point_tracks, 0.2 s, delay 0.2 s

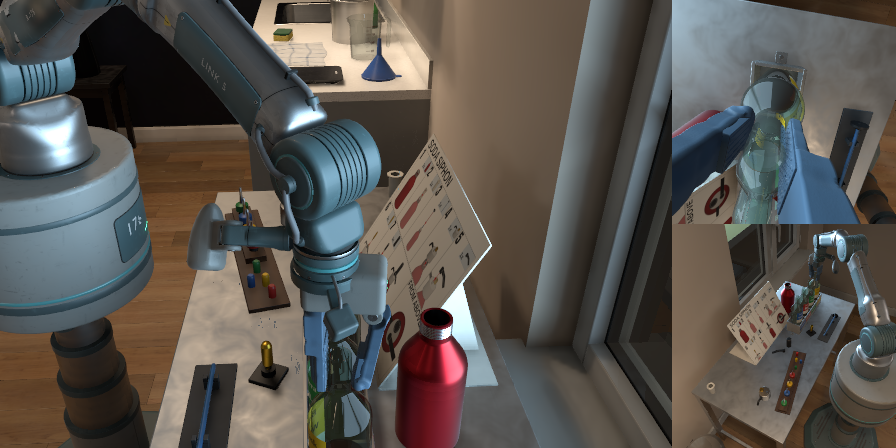R -9 164 665, 0 86 51, -100 -5 8, 27. Base. Camera 707, -1 -87 -50
0: (325.3, 284.3, 0.603)
1: (347.6, 374.2, 0.663)
2: (305.2, 371.4, 0.667)
base: (0.000, 0.000, 0.000)

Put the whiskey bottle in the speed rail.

0: (324.7, 286.1, 0.603)
1: (355.6, 376.0, 0.663)
2: (296.8, 372.1, 0.668)
